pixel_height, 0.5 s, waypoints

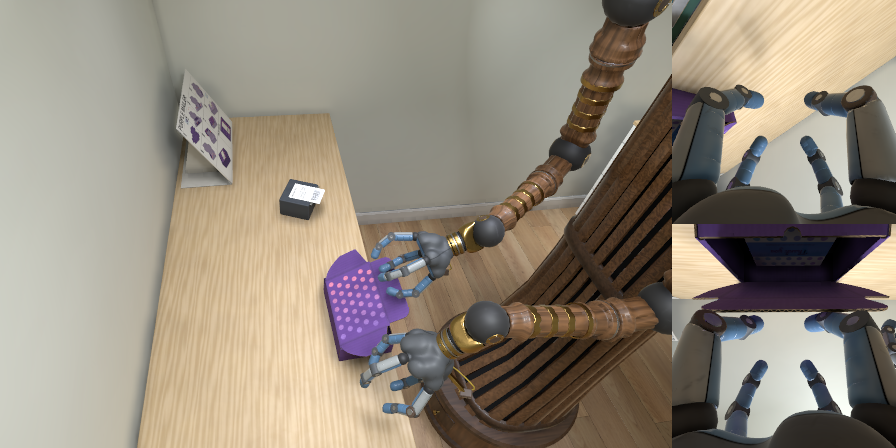R 172 896 667, -89 42 -18, -15 -65 -75, 82, tips 0 -51 179, 51 0 179, 0 50 179, -51 0 179. L 148 928 381, -63 77 -12, 23 3 -97, 82, tips 0 51 179, 50 0 179, 0 -51 179, -50 0 179. Base. Camera 1107, 3 73 68, 100 -5 0

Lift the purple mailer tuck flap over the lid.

R387281163501500501501t500499499i501499500m500501500r500500500 L381383179500500500501t500500500i501500500m500500500r500500500 B500500500
